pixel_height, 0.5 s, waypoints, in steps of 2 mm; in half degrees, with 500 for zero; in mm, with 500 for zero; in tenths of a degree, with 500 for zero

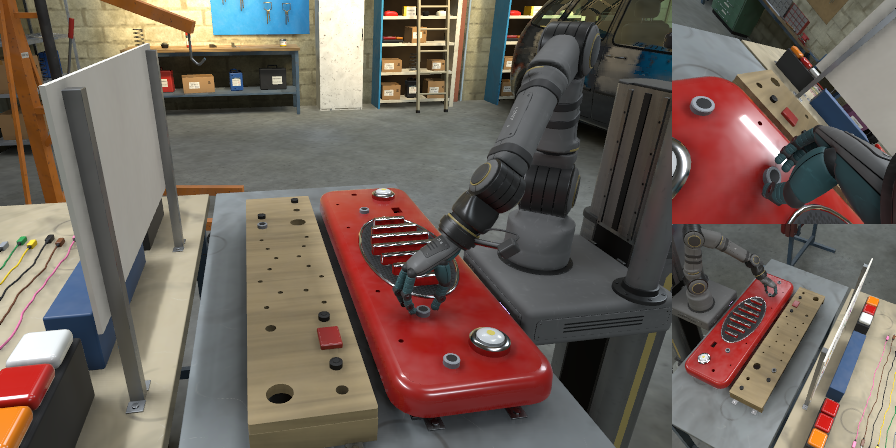R 136 436 662, 0 100 0, -99 0 -17, 25, tips 13 18 105, 18 57 105, 3 56 105. Base. Camera 1374, 0 41 91, 100 0 0

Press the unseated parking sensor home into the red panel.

R408302471500500500501t500501500i500502500m500502500 B500500500
